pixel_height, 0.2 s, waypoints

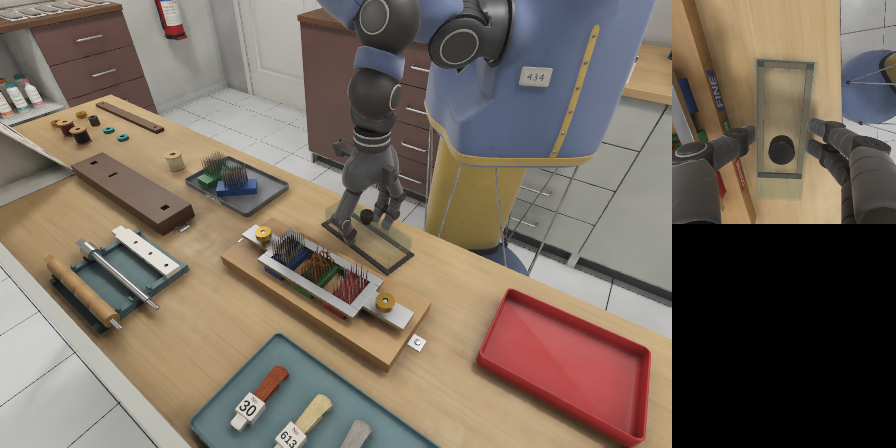R 56 475 536, 1 100 0, 75 -1 66, 61, tips 0 -45 176, 15 38 178, -15 39 178. Base. Camera 512, -1 66 75, 100 1 0

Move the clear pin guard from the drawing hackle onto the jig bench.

R367220048500500500505t500497500i500503500m500503500 B500500500
